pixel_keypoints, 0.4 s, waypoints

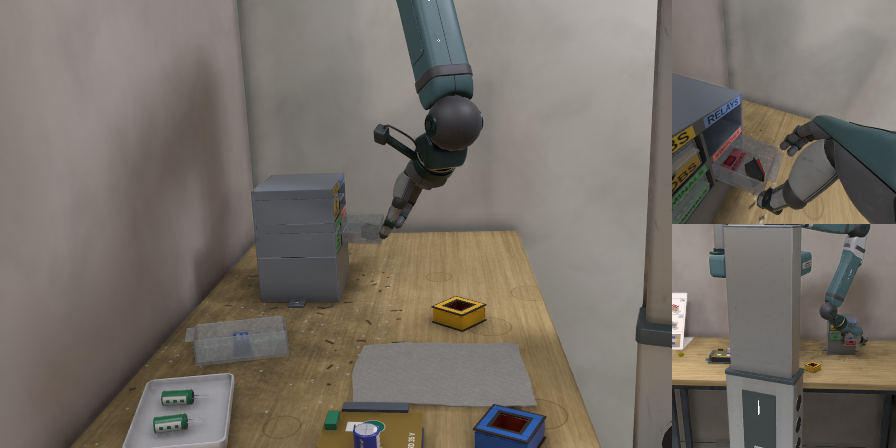R 88 -1 1172, -43 84 33, 24 -25 94, 65, tips 15 7 125, 21 87 126, 4 87 125. Base. Camera 386, -6 -97 -24

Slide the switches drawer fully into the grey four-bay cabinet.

R587404523548508523559488524t500500500i500500500m500500500 B500500500
